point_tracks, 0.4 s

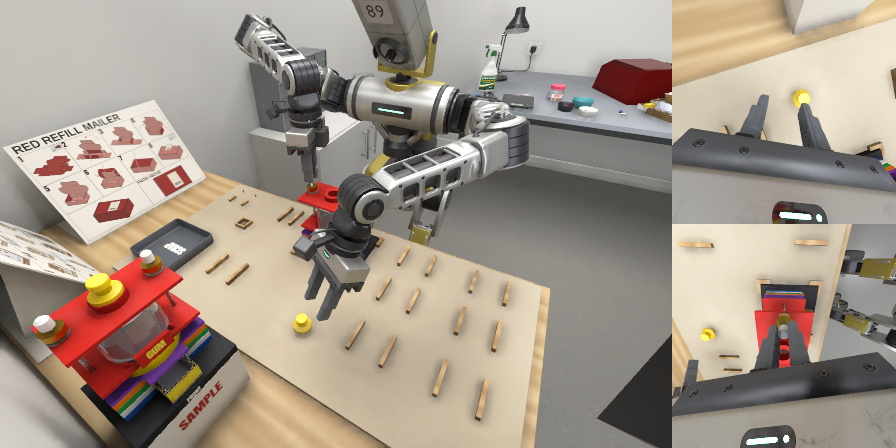R -59 -113 725, 3 78 62, 29 -60 75, 13. L -32 139 553, -34 84 41, -48 -53 70, 40. Base. Camera 1398, -3 -78 -62
0: (304.8, 122.6, 0.651)
1: (306.9, 177.3, 0.713)
2: (311.8, 170.4, 0.737)
10: (340.7, 246.4, 0.504)
11: (309.5, 290.4, 0.574)
12: (324.6, 314.6, 0.532)
base: (0.000, 0.000, 0.000)

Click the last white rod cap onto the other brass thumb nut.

0: (305.7, 127.4, 0.657)
1: (308.0, 180.7, 0.721)
2: (312.2, 174.7, 0.742)
10: (340.8, 246.2, 0.504)
11: (309.6, 290.3, 0.574)
12: (324.7, 314.5, 0.532)
